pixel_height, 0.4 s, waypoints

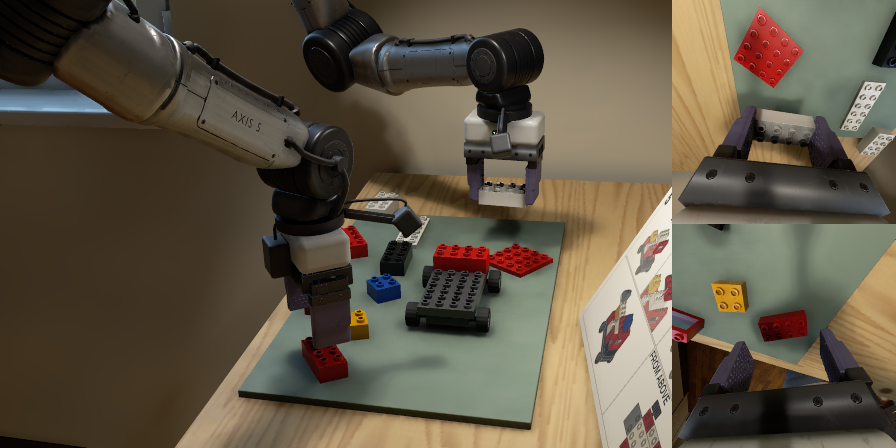R -47 464 878, 0 100 0, 33 0 -95, 80. L 196 450 1175, 0 100 0, -92 0 38, 63. Base. Camera 537, -2 38 92, 100 6 0

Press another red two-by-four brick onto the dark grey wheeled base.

R316313073500500500500 L475220089500492500487 B500500500
